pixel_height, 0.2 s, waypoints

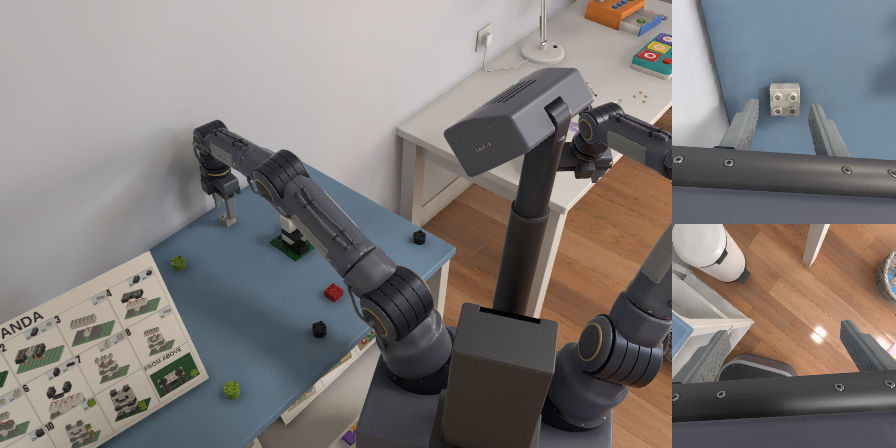R 490 974 1182, -1 92 39, 100 1 2, 110. L -322 1146 1301, 0 100 0, 64 0 -77, 49. Base. Camera 1193, -2 68 73, 100 3 0

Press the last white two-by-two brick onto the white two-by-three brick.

R567177219500500500500 L225211035500491500500 B500500499
